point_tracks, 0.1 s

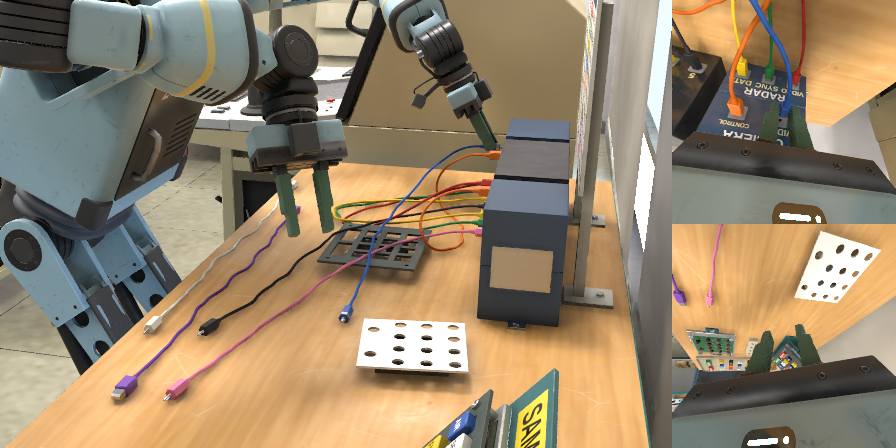R -31 0 1069, 18 97 -16, 94 -12 32, 32. L 292 -155 1698, 48 86 17, 25 -32 91, 15. Base. Camera 528, 0 -94 -33
0: (292.2, 127.4, 1.088)
1: (288.3, 225.8, 1.061)
2: (329.4, 220.7, 1.077)
10: (460.0, 85.1, 1.678)
11: (489.8, 139.0, 1.714)
12: (488.0, 143.3, 1.682)
base: (0.000, 0.000, 0.000)

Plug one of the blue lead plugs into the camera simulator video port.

0: (292.2, 127.4, 1.088)
1: (288.3, 225.8, 1.061)
2: (329.5, 220.8, 1.077)
10: (462.7, 85.2, 1.677)
11: (492.0, 140.1, 1.706)
12: (491.1, 142.5, 1.688)
